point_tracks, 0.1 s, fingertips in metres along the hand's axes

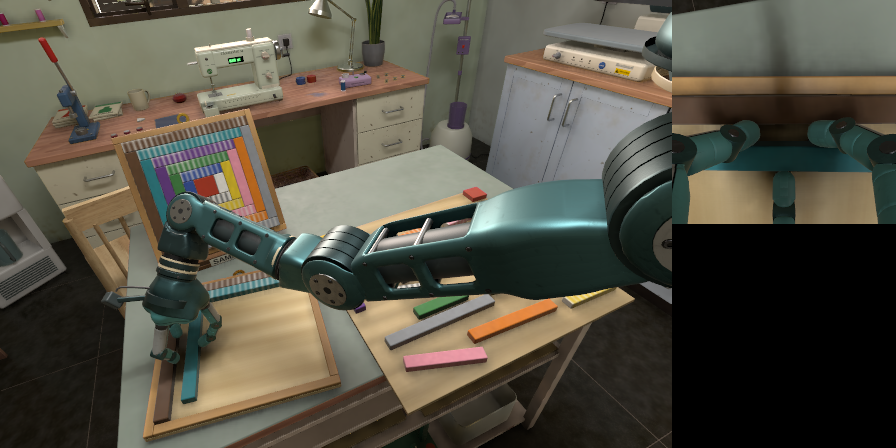R -272 212 652, -12 82 56, 27 -52 81, 43, tips 0 -30 153, 26 15 153, -26 15 152. Base. Camera 583, -7 -80 -60
0: (174.9, 293.5, 0.585)
1: (172.5, 355.1, 0.627)
2: (193.8, 327.6, 0.678)
3 thumb: (0.000, -0.030, 0.153)
4 index: (0.026, 0.015, 0.153)
5 middle: (-0.026, 0.015, 0.152)
base: (0.000, 0.000, 0.000)

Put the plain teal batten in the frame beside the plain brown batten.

0: (171.9, 294.0, 0.584)
1: (165.9, 355.9, 0.624)
2: (188.0, 328.5, 0.676)
